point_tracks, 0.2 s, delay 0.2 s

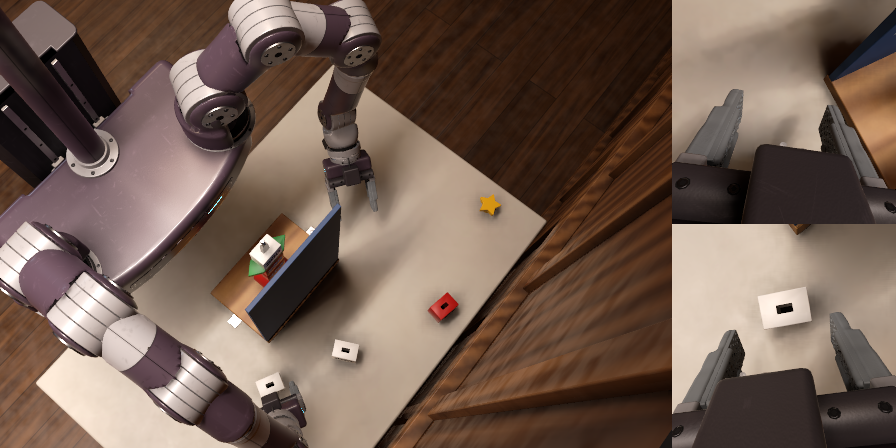R -126 348 1359, -19 -15 97, 93 -36 12, 79. L 42 -33 1473, 18 86 48, -96 26 -10, 71. Base. Camera 1487, 1 -30 -96
0: (278.2, 423.6, 1.243)
1: (248.4, 406.9, 1.353)
2: (294.9, 387.7, 1.365)
10: (344.9, 157.9, 1.416)
11: (334.3, 213.3, 1.469)
12: (374.5, 202.7, 1.478)
base: (0.000, 0.000, 0.000)

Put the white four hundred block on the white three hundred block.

0: (281.0, 423.6, 1.246)
1: (250.6, 406.7, 1.356)
2: (296.6, 386.8, 1.368)
10: (344.8, 157.9, 1.416)
11: (334.3, 213.3, 1.469)
12: (374.4, 202.7, 1.477)
